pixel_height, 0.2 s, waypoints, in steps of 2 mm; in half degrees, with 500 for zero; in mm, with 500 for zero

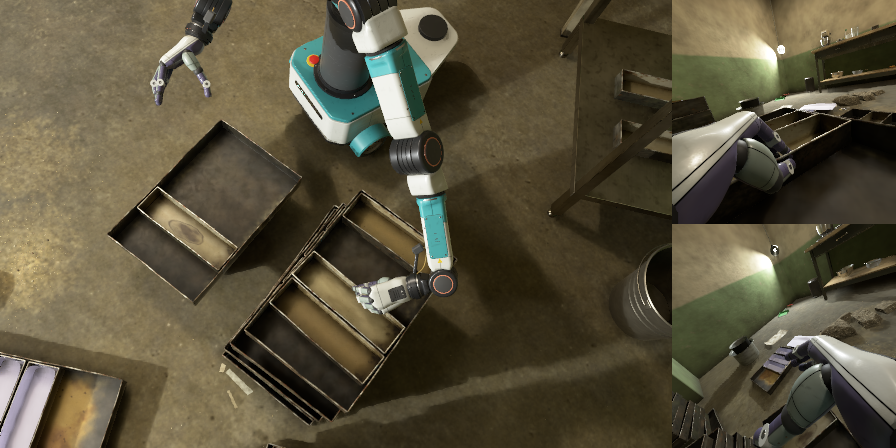R -239 1183 760, 21 43 -88, -98 5 -21, 93, tips 15 -10 122, 21 103 119, 4 105 123, -13 105 119, -28 101 98. L 207 1452 380, -56 80 23, 75 36 55, 0, tips 17 -44 120, 22 -58 122, 5 -51 122, -12 -51 120, -27 -53 106. Camera 1773, 9 93 36, 100 -10 0

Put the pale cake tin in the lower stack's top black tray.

R181094295 L358287162501498501500t496471482i498522491m500514491r500500500
